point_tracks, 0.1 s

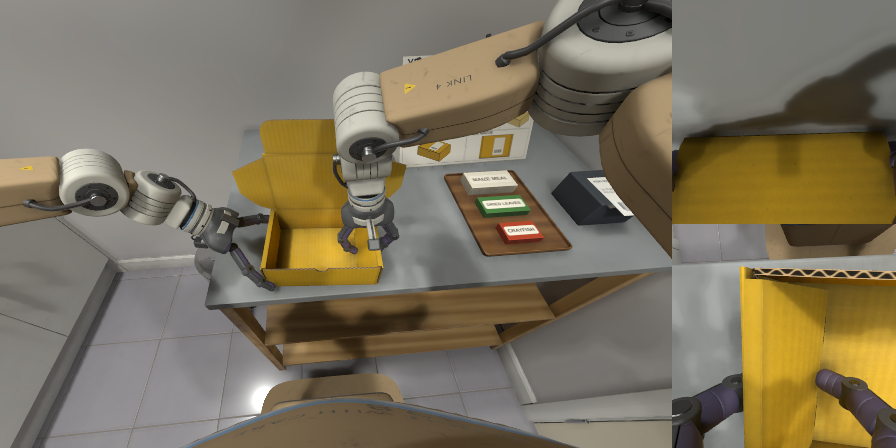R 69 49 543, 13 61 78, -99 9 9, 35, tips 0 -20 145, 0 31 147. L -130 58 548, 71 42 57, -3 -78 62, 126, tips 0 79 143, 0 -79 143. Base. Head -5 52. Camera 1304, 0 -62 -79
0: (366.3, 209.1, 0.450)
1: (381.3, 245.3, 0.541)
2: (355.0, 247.6, 0.546)
3: (0.000, -0.020, 0.145)
4: (0.000, 0.031, 0.147)
10: (219.4, 226.9, 0.480)
11: (277.5, 223.2, 0.594)
12: (269.5, 282.3, 0.503)
13: (0.000, 0.079, 0.143)
14: (0.000, -0.079, 0.143)
base: (0.000, 0.000, 0.000)
head: (-0.079, 0.901)

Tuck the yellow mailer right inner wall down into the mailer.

0: (364.5, 209.3, 0.450)
1: (377.9, 245.5, 0.541)
2: (359.4, 247.4, 0.546)
3: (0.000, -0.014, 0.144)
4: (0.000, 0.021, 0.145)
10: (219.3, 226.8, 0.480)
11: (277.4, 223.3, 0.594)
12: (269.4, 282.2, 0.503)
13: (0.000, 0.046, 0.151)
14: (0.000, -0.030, 0.150)
